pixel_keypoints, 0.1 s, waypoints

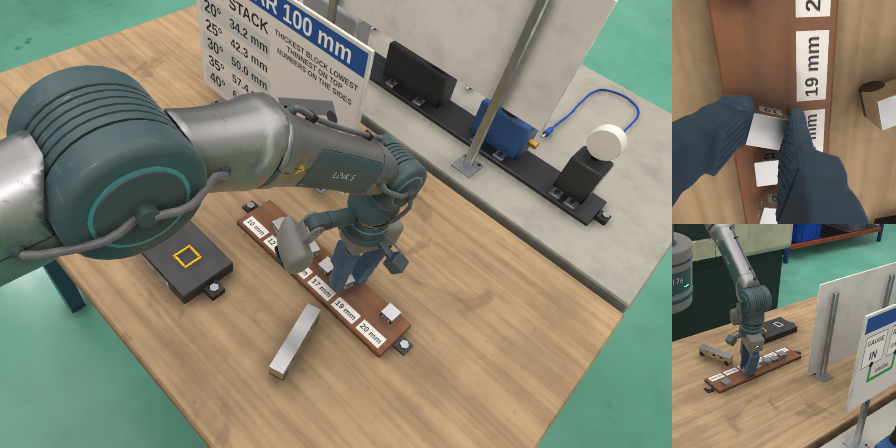R 6 93 839, -25 65 72, -86 19 -47, 23. Camera 742, 12 -61 -78

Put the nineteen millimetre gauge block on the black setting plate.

R524499471509568468499571481
